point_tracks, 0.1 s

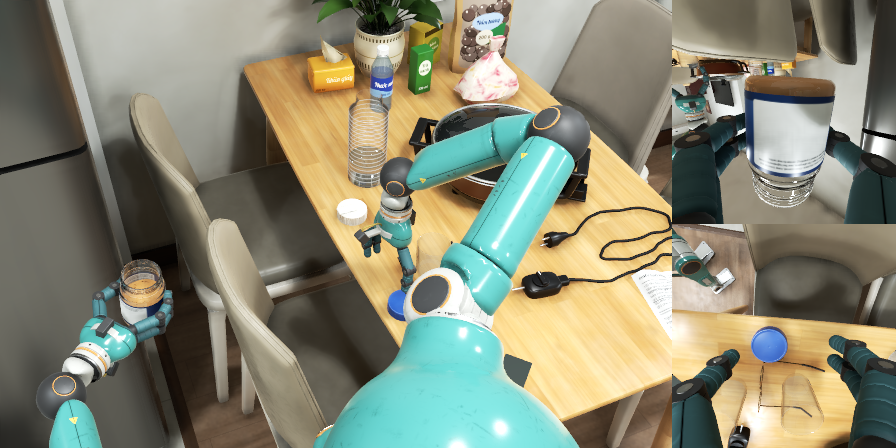R 105 86 1502, -4 72 69, -53 -60 60, 99, tips 0 -59 146, 12 57 147, -12 57 147. L -331 120 1300, 35 -59 73, -93 -34 17, 69, tips 0 46 145, 12 -40 146, -12 -40 146. Camera 1955, 0 -73 -68
0: (393.0, 222.6, 1.419)
1: (405.0, 285.3, 1.466)
2: (371.0, 247.6, 1.537)
3: (0.000, -0.059, 0.146)
4: (0.012, 0.057, 0.147)
5: (-0.012, 0.057, 0.147)
10: (104.1, 341.6, 1.213)
11: (121.1, 283.5, 1.308)
12: (166.5, 301.7, 1.293)
13: (0.000, 0.046, 0.145)
14: (0.012, -0.040, 0.146)
15: (-0.012, -0.040, 0.146)

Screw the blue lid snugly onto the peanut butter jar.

0: (406.2, 234.5, 1.439)
1: (420.0, 295.5, 1.486)
2: (384.0, 258.7, 1.558)
10: (104.1, 341.5, 1.212)
11: (124.9, 284.8, 1.306)
12: (162.7, 299.9, 1.293)
13: (0.000, 0.017, 0.140)
14: (0.012, -0.017, 0.142)
15: (-0.012, -0.017, 0.142)
